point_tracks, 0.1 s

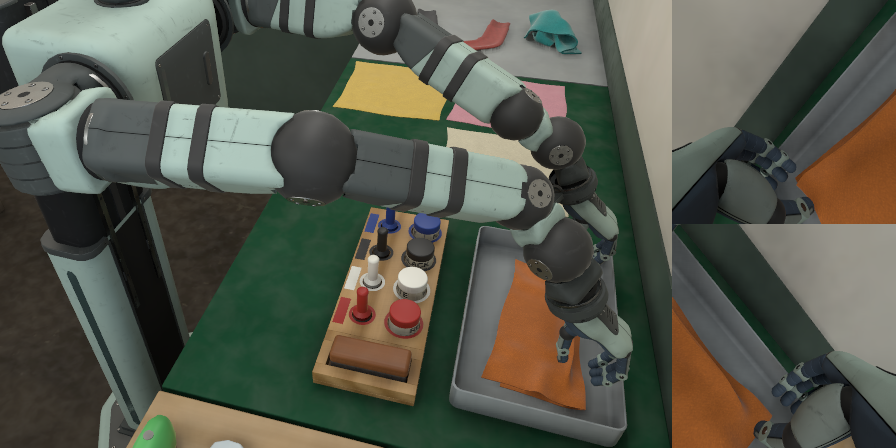R 311 174 726, -12 73 68, 95 28 -12, 26, tips 12 20 105, 17 59 106, 3 59 105, -11 59 102. L 366 52 866, -12 72 68, -96 -27 11, 27, tips 12 -20 104, 17 -59 106, 3 -59 105, -10 -59 102. Base. Camera 681, -1 -75 -66
0: (623.0, 299.6, 0.645)
1: (560.9, 353.7, 0.729)
2: (597.4, 364.9, 0.723)
3: (0.012, 0.020, 0.105)
4: (0.017, 0.059, 0.106)
5: (0.003, 0.059, 0.105)
6: (-0.011, 0.059, 0.102)
10: (611.0, 197.8, 0.784)
11: (560.0, 252.8, 0.869)
12: (590.9, 261.2, 0.864)
13: (0.012, -0.020, 0.104)
14: (0.017, -0.059, 0.106)
15: (0.003, -0.059, 0.105)
16: (-0.010, -0.059, 0.102)
base: (0.000, 0.000, 0.000)

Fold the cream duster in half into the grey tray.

0: (605.3, 284.0, 0.636)
1: (548.3, 342.2, 0.720)
2: (585.9, 352.6, 0.713)
3: (0.012, 0.019, 0.104)
4: (0.017, 0.059, 0.105)
6: (-0.010, 0.060, 0.102)
10: (596.7, 183.4, 0.776)
11: (549.7, 241.5, 0.861)
12: (581.2, 249.0, 0.855)
13: (0.012, -0.019, 0.104)
14: (0.018, -0.059, 0.105)
